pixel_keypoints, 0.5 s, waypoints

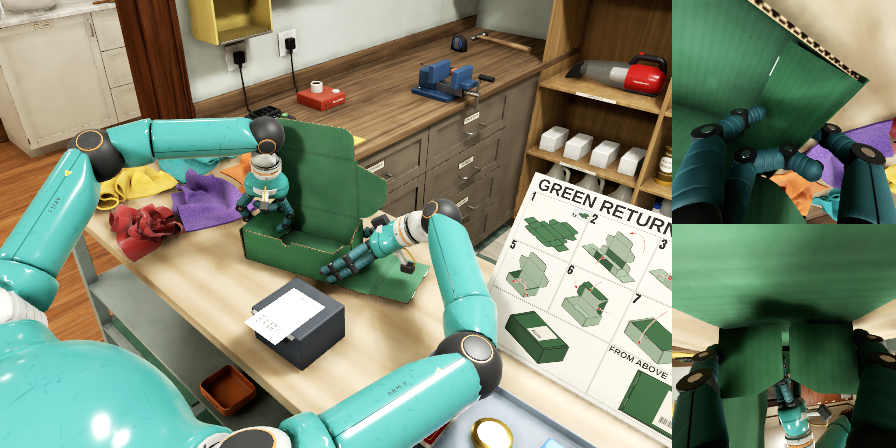R 22 59 1107, -71 29 64, -46 50 -73, 126, tips 0 -76 144, 12 79 144, -12 81 142. L -150 -5 1177, -8 68 72, -100 -7 -4, 13, tips 0 27 140, 12 -28 147, -12 22 97. Base. Camera 1555, -2 -83 -55

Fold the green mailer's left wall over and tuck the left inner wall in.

R555517500524515498494570502t500504502i500494502m500499501 L430435501426495501435496500t500485498i499506502m500501501 B500500500
